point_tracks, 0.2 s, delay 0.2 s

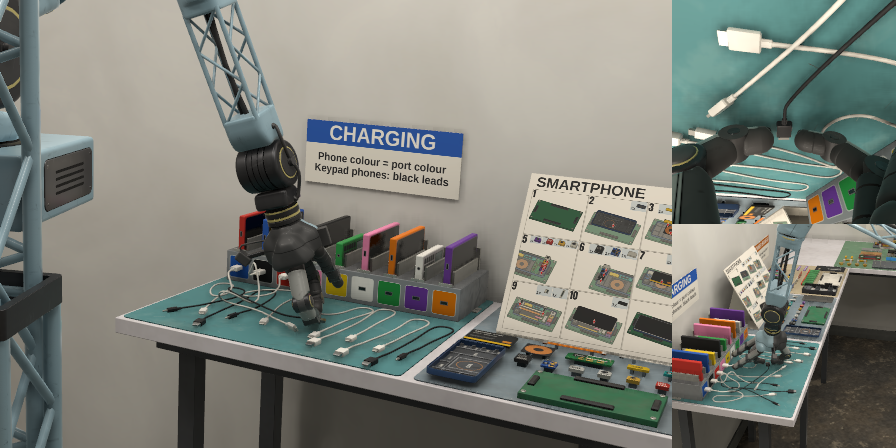R -34 161 1640, 29 93 23, 10 -27 96, 20, tips 0 -22 157, 30 124 157, 0 21 159, -30 126 156. Camera 495, 5 -98 -20
0: (294.8, 251.9, 1.612)
1: (314.2, 319.3, 1.621)
2: (316.9, 311.1, 1.659)
3: (0.000, -0.022, 0.157)
4: (0.030, 0.124, 0.157)
5: (0.000, 0.021, 0.159)
6: (-0.030, 0.126, 0.156)

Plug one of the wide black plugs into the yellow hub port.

0: (290.7, 254.1, 1.615)
1: (312.1, 320.9, 1.623)
2: (314.9, 312.8, 1.660)
3: (0.000, -0.022, 0.158)
4: (0.030, 0.124, 0.158)
5: (0.000, 0.020, 0.160)
6: (-0.030, 0.124, 0.157)
